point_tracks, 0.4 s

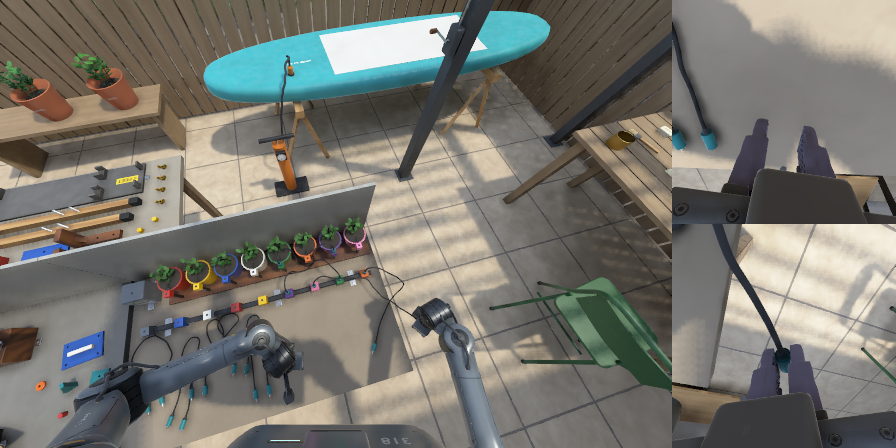R 311 364 813, 14 52 84, 70 -65 29, 13. L -148 475 761, 1 58 82, 100 -7 3, 30. Base. Head 0 66. Camera 954, 0 -41 -91
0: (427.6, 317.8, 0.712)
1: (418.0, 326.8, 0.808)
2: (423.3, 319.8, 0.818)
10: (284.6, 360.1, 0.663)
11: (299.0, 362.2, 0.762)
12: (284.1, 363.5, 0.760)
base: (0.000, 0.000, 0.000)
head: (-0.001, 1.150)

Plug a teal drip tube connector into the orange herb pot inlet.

0: (421.2, 317.9, 0.712)
1: (413.5, 325.5, 0.810)
2: (416.8, 321.1, 0.816)
base: (0.003, -0.016, -0.013)
